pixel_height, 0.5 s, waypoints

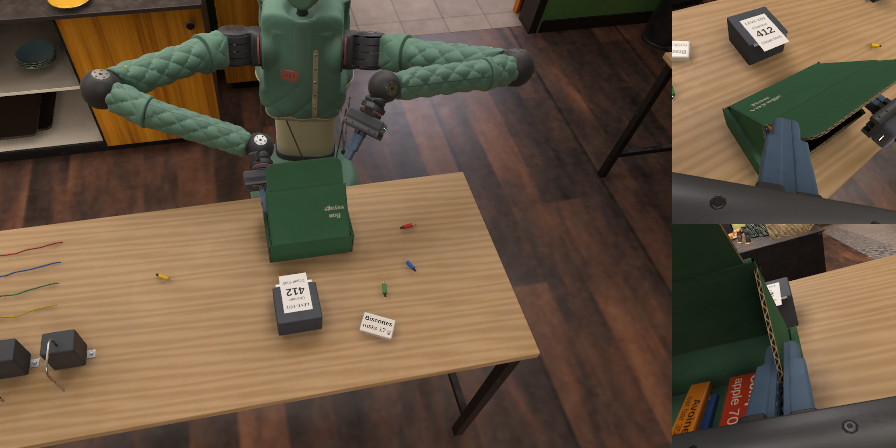R -147 1299 978, 17 21 -96, -98 1 -18, 2. L 80 1150 1060, -44 62 -65, -83 0 56, 0. Base. Camera 1423, 3 81 58, 100 -4 0

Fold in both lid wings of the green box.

R266209123500500500501 L314163264510519492504 B500500501
